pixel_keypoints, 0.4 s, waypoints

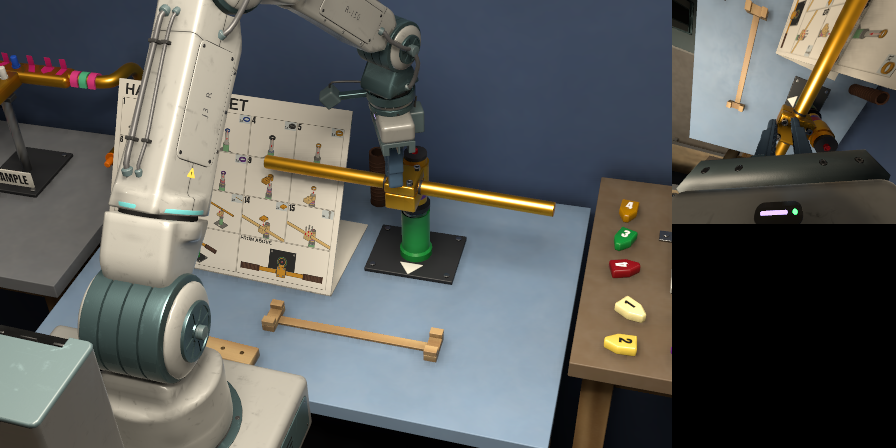R 87 -76 1451, 7 77 63, -13 -62 77, 19. Base. Camera 1860, -6 -78 -63

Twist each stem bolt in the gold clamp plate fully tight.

R554316496560428497553406497 B500500500
